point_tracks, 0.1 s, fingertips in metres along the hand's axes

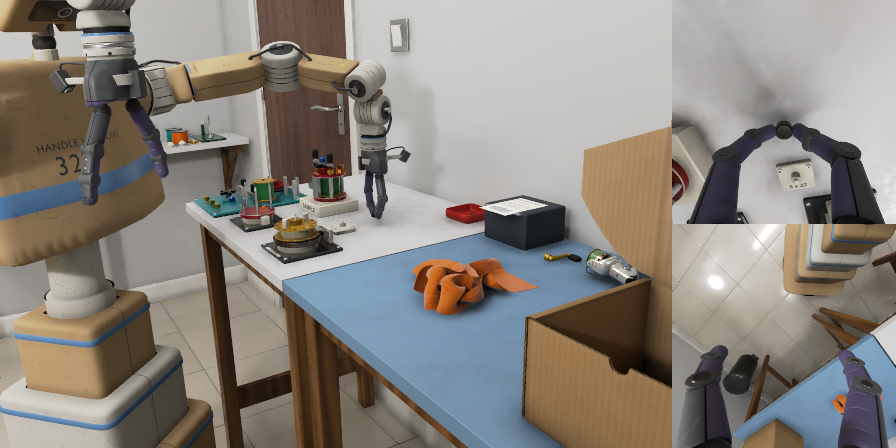R -263 -57 767, 5 96 29, 30 -29 91, 126, tips 0 -74 146, 0 74 147. L 93 -31 1421, 5 95 29, 30 27 -91, 16, tips 0 17 145, 0 -16 146. Base. Camera 1236, -5 -96 -29
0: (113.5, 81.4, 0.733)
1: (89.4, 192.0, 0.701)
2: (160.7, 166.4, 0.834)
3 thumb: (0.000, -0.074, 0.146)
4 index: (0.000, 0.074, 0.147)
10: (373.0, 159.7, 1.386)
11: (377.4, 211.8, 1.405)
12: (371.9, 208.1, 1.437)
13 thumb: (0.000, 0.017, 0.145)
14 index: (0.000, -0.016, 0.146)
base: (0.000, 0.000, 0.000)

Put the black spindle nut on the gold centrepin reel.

0: (113.4, 81.4, 0.733)
1: (89.4, 192.1, 0.701)
2: (160.7, 166.4, 0.833)
10: (369.8, 148.5, 1.377)
11: (374.3, 200.2, 1.404)
12: (368.3, 198.6, 1.420)
13 thumb: (0.000, 0.003, 0.140)
14 index: (0.000, 0.005, 0.137)
